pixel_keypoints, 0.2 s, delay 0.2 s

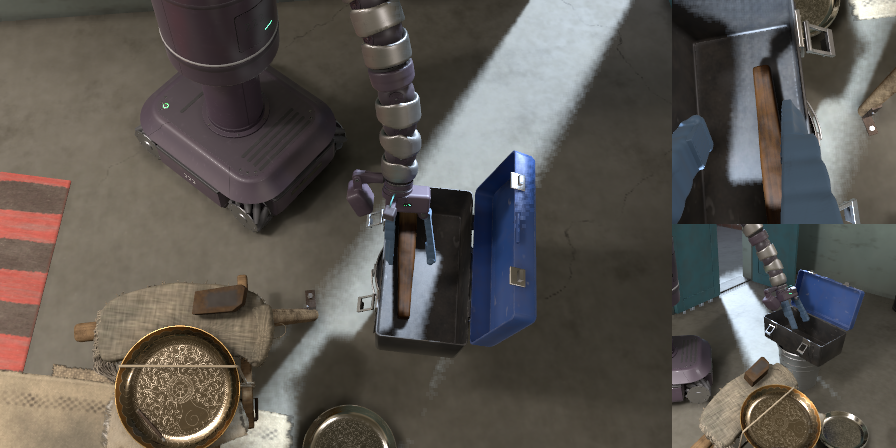R 134 77 1688, -1 84 55, -100 -6 7, 77. Camera 1938, 1 -45 -89

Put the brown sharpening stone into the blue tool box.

R556463449566539452521517454
